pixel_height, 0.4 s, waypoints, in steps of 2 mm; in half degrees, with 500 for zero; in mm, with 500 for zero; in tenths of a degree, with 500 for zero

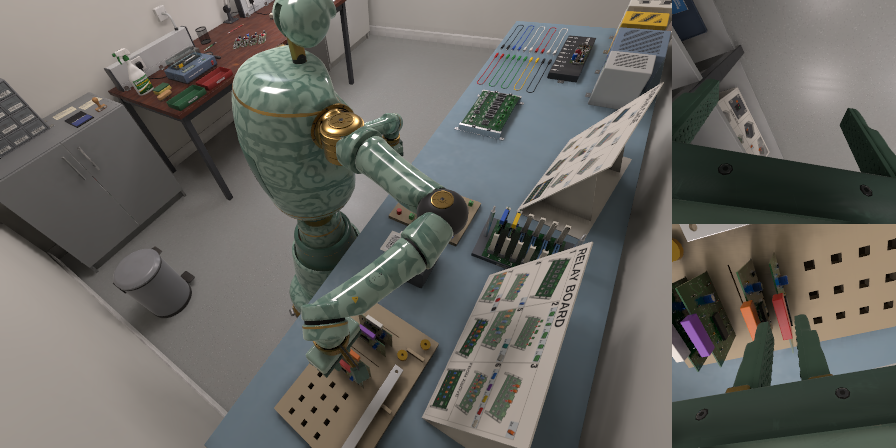R -102 743 232, -1 100 -1, -64 -1 -77, 21. L 96 991 1121, 0 100 0, -43 0 90, 110. Base. Camera 1697, -12 77 63, 99 15 0

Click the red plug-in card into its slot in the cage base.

R342362463500499500500 L391163353 B500500500
